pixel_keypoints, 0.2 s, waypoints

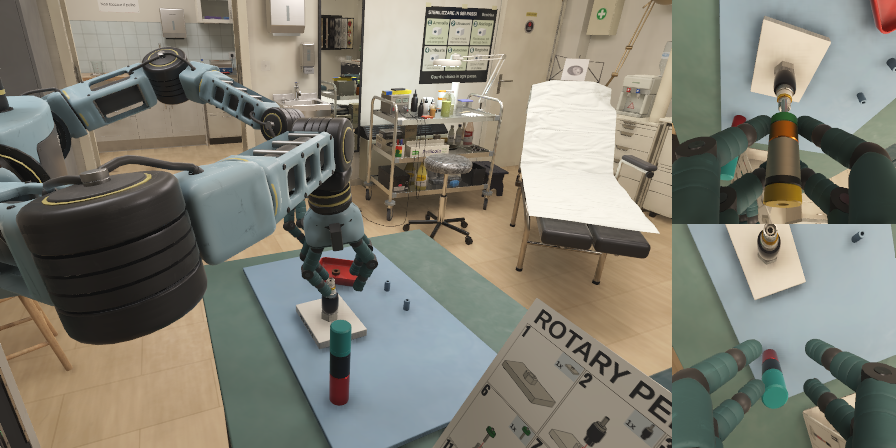R 7 83 650, 11 83 55, 99 -15 4, 33, tips 19 -24 131, 19 24 131, -19 24 131, -19 -24 131. L -34 25 804, 29 96 3, 75 -25 61, 16, tips 19 16 130, 19 -16 131, -19 -6 129, -19 6 130. Base. Camera 1407, 2 -91 -41

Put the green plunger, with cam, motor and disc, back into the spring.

R506503452491619427521609446t500501500m500499500r500501500 L478446463501536459493542469t500492497i500513496m500510495r500490496 B500500500
